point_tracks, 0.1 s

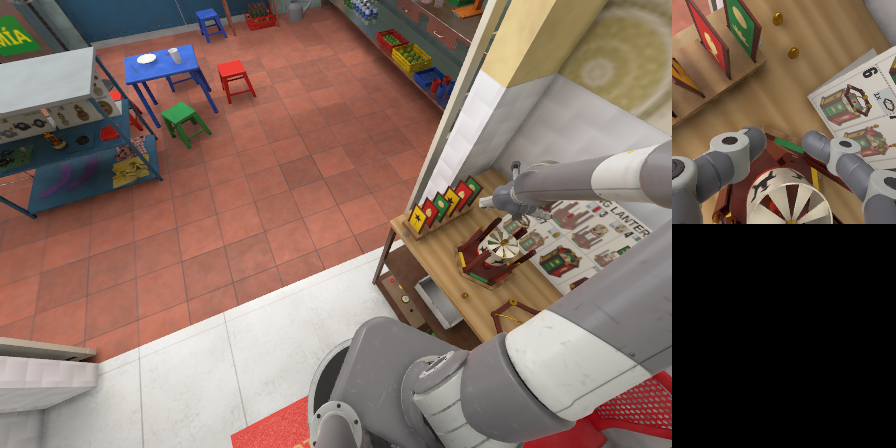R 541 -58 861, 27 13 95, 96 5 -28, 28, tips 0 -27 175, 30 122 160, 0 25 178, -30 124 157. Base. Camera 924, -1 -51 -86
0: (513.9, 197.5, 0.746)
1: (491.7, 205.2, 0.867)
2: (508.4, 205.7, 0.854)
3: (0.000, -0.027, 0.175)
4: (0.030, 0.122, 0.160)
5: (0.000, 0.025, 0.178)
6: (-0.030, 0.124, 0.157)
base: (0.000, 0.000, 0.000)

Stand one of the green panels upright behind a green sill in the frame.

0: (511.8, 187.6, 0.756)
1: (488.9, 199.3, 0.876)
2: (505.3, 198.3, 0.865)
4: (0.030, 0.127, 0.156)
